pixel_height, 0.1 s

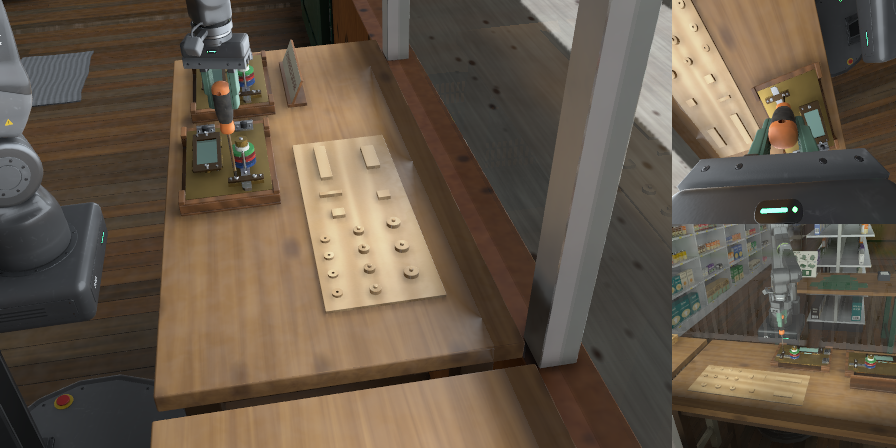R -231 612 1169, 0 100 0, -99 0 12, 31. Base. Camera 815, -3 61 79, 100 4 0

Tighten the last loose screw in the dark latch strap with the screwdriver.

R222100203500443500469 B500500500
